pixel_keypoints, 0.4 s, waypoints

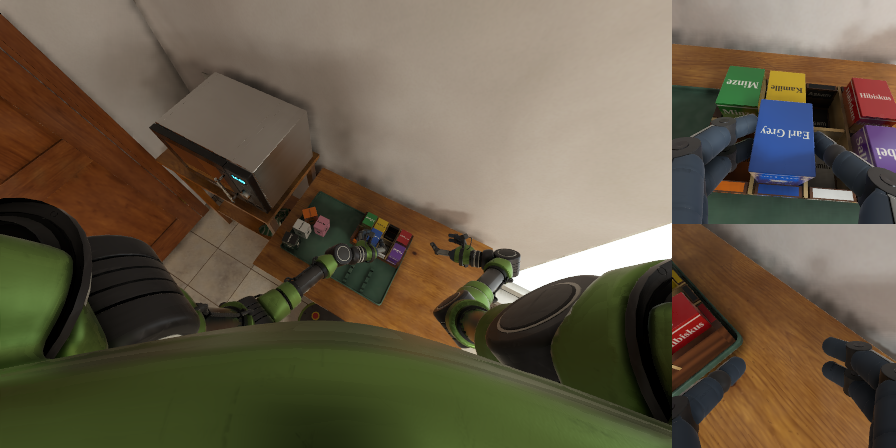R 437 72 966, -24 -34 91, 94 -31 13, 66, tips 0 -42 145, 12 41 146, -12 41 146. L 156 57 968, 39 -37 84, 86 46 -20, 42, tips 0 29 145, 12 -29 147, -12 -29 146. Base. Head 5 66. Camera 1017, 0 -41 -91

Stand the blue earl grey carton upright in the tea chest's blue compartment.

R626545500595531499615519501t500500500i500500500m500500500 L528541514541524514531517511t500494500i500505499m500505499 B500500500
